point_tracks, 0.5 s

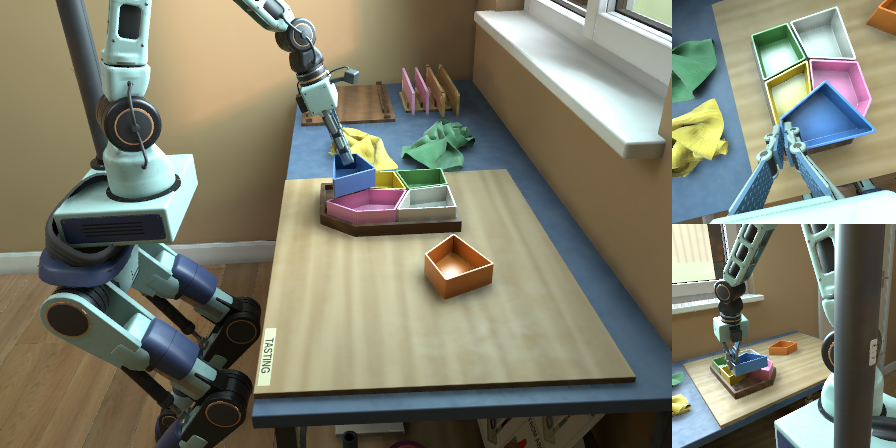R 22 -155 1333, 37 81 45, -2 49 -87, 3. Base. Camera 642, -5 -87 -49
0: (324.5, 105.5, 1.278)
1: (344.9, 151.8, 1.343)
2: (344.9, 155.9, 1.322)
base: (0.000, 0.000, 0.000)

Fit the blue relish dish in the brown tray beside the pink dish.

0: (314.0, 104.6, 1.292)
1: (334.5, 150.8, 1.355)
2: (334.5, 154.2, 1.337)
